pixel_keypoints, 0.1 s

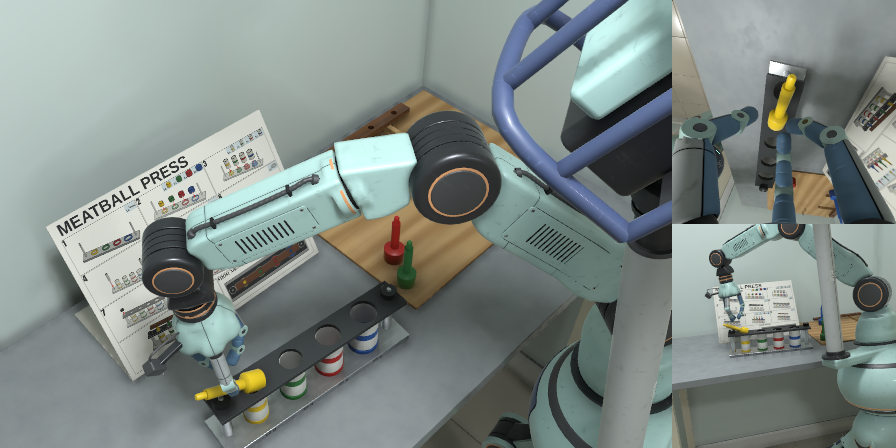R -161 203 1127, 15 65 75, -33 -68 66, 27, tips 0 -41 146, 10 6 146, -10 6 147. Base. Camera 1128, 0 -69 -73

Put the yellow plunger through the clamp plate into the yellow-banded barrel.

R353647494387730498376692497t500500500i500500500m500500500 B500500500
